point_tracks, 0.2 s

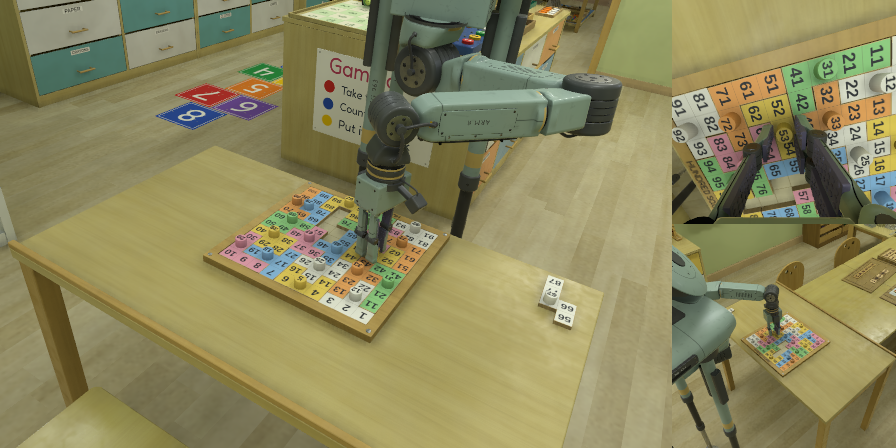R 69 39 965, -8 82 56, -71 35 -61, 27. Base. Camera 603, 8 -82 -56
0: (381.8, 187.5, 0.898)
1: (381.8, 239.9, 0.979)
2: (364.4, 249.4, 0.951)
base: (0.000, 0.000, 0.000)

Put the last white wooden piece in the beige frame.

0: (381.8, 187.6, 0.898)
1: (384.2, 238.6, 0.983)
2: (362.0, 250.9, 0.947)
